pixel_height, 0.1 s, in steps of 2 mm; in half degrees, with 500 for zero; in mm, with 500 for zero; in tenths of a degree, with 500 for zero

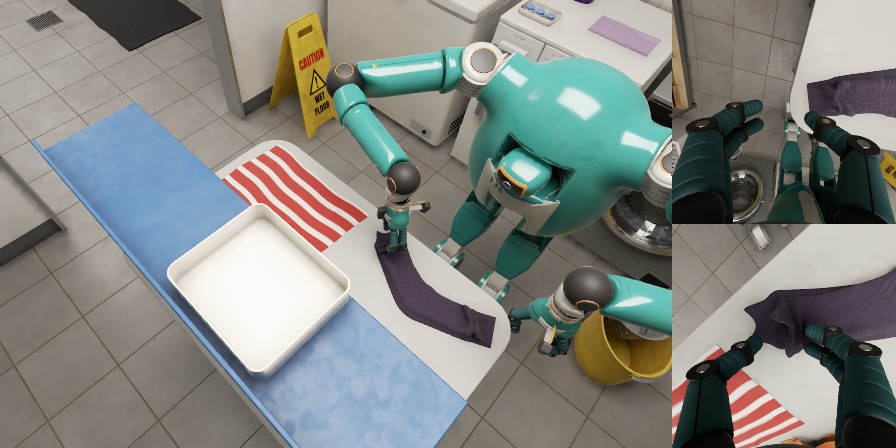R 165 938 582, 1 100 -1, 21 -1 -98, 46, tips 0 -32 145, 12 31 147, -12 31 147. L 434 866 292, 1 100 -1, -83 1 56, 46, tips 0 32 146, 12 -31 146, -12 -31 147. Base. Camera 1809, 2 83 55, 100 -2 0

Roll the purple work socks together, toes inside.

R389238429500500500499t500500500i500500500m500500500 L530336471500500500499t500500500i500499500m500500500 B500500500
